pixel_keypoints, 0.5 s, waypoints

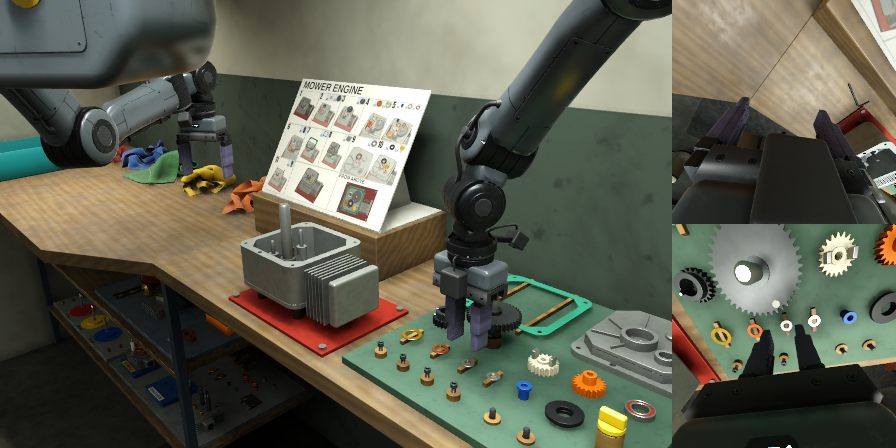R 192 163 855, 4 94 34, 64 23 -73, 32. L -291 -120 1324, 4 94 34, 94 8 -34, 94. Base. Camera 521, -4 -94 -34

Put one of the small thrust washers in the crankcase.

R635568501617670502647689502 L365341500393422500350418500 B500500500
